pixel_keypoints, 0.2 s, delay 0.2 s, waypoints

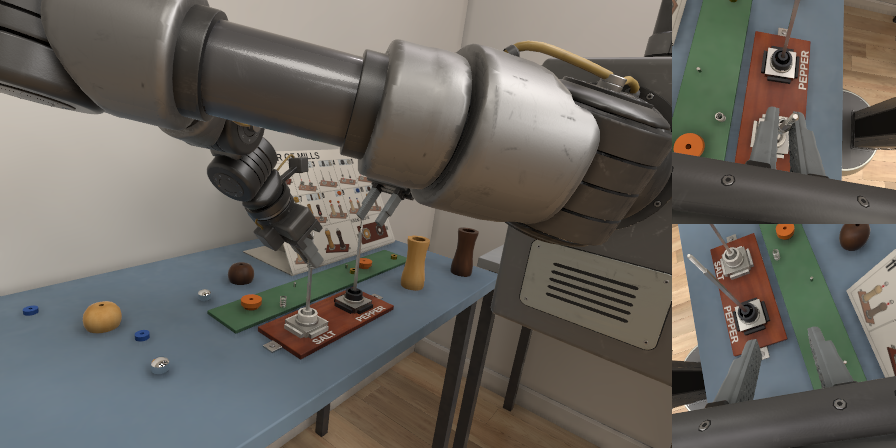R 77 -17 893, -55 81 -20, -66 -27 71, 47. L -41 56 690, 40 64 65, 68 26 -68, 12. Camera 392, 9 -96 -28

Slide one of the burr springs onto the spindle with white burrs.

R563423499545494499524482500 L437548531477614531467606525
